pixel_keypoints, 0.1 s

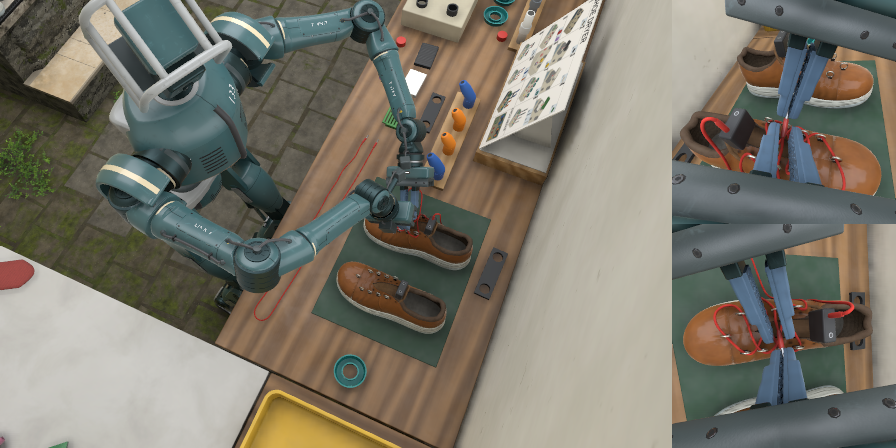R 170 2 1386, 44 30 85, 87 7 -48, 2. L 183 -21 1410, -1 99 13, -87 -7 48, 12. Base. Camera 1392, -2 -43 -90

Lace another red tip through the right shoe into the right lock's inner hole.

R549477500562499501572500499 L572415499567485497575487501 B500500500
